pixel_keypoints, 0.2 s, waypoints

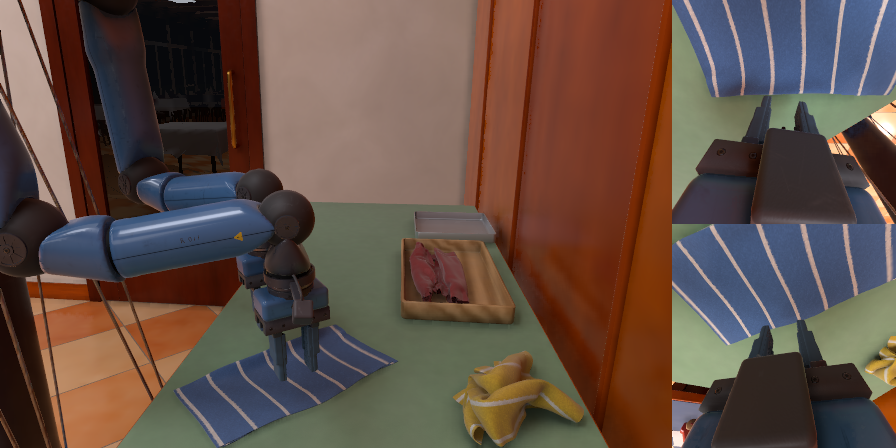R -59 204 710, 3 95 32, 90 -16 40, 36. L -106 164 845, 8 97 25, -90 17 -40, 36. Base. Camera 468, -1 -96 -29

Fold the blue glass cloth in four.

R471603521456722514487701527 L426560472417668467446652479 B500500500
